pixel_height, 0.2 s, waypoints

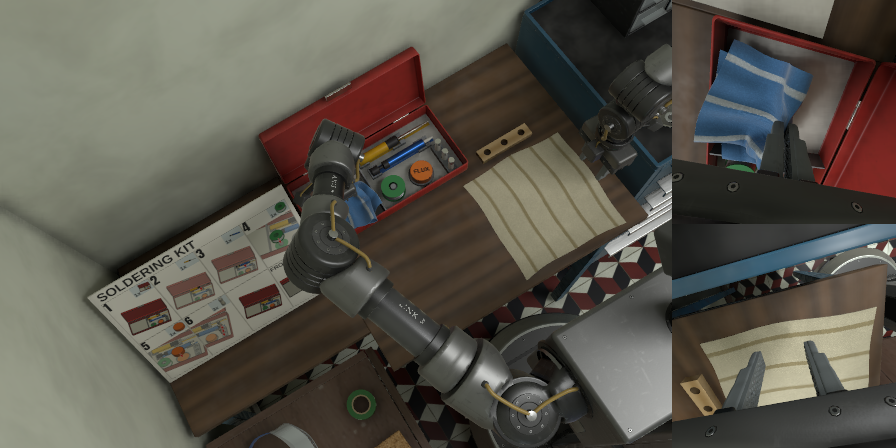R 372 1360 585, -6 100 -4, 48 0 -87, 44. L -172 1350 552, -4 100 8, -50 -9 86, 4. Base. Camera 1428, -12 94 33, 99 13 0

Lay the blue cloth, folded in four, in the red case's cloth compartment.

R592164068 L332184059505500503501 B500500500
